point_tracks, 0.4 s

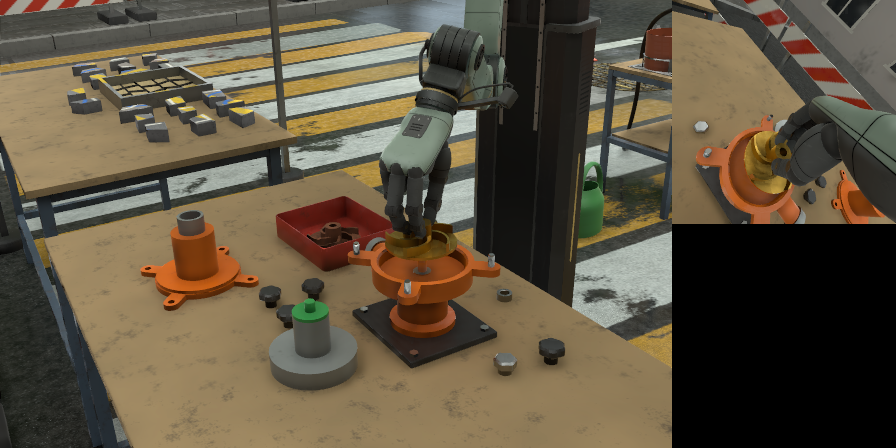R 129 -5 1152, 5 91 41, -64 34 -69, 22, tips 19 37 148, 31 77 150, 8 77 150, -13 52 67. Base. Camera 1440, -5 -91 -41
0: (420.2, 143.7, 1.103)
1: (428.2, 215.0, 1.166)
2: (412.8, 224.4, 1.137)
3: (0.019, 0.037, 0.148)
4: (0.031, 0.077, 0.150)
5: (0.008, 0.077, 0.150)
6: (-0.013, 0.052, 0.067)
base: (0.000, 0.000, 0.000)

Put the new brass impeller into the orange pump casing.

0: (420.6, 167.8, 1.118)
1: (425.8, 238.7, 1.176)
2: (416.0, 245.0, 1.158)
3: (0.023, 0.064, 0.139)
4: (0.028, 0.062, 0.145)
5: (0.007, 0.063, 0.144)
